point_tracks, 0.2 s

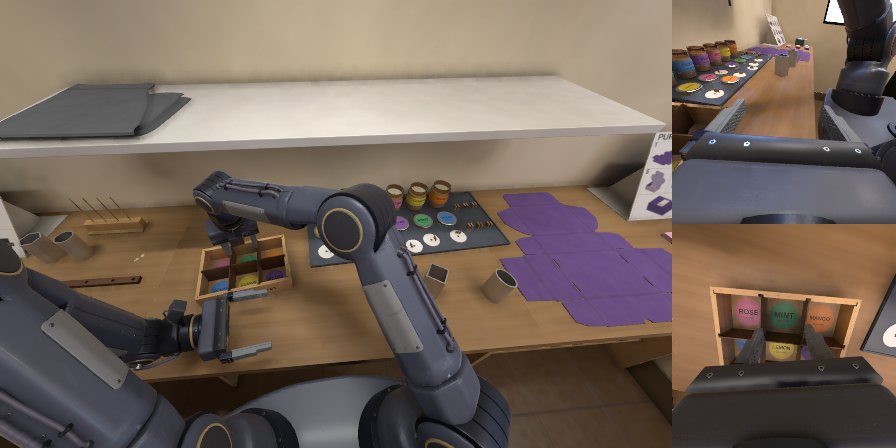R -262 62 677, -10 56 82, 91 -28 30, 59. L -158 206 532, 96 -9 28, 26 70 -67, 110. Base. Head -8 46. Camera 635, 0 -69 -73
0: (229.8, 220.7, 0.578)
1: (225.9, 249.7, 0.665)
2: (255.1, 241.0, 0.689)
10: (201.8, 328.9, 0.498)
11: (264.8, 348.1, 0.489)
12: (260.9, 290.8, 0.575)
base: (0.000, 0.000, 0.000)
head: (-0.133, 0.811)

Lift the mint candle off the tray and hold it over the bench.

0: (248.7, 205.9, 0.615)
1: (237.1, 238.1, 0.692)
2: (269.8, 225.3, 0.733)
10: (224.8, 320.8, 0.511)
11: (286.9, 338.7, 0.502)
12: (279.3, 284.3, 0.588)
head: (-0.131, 0.811)
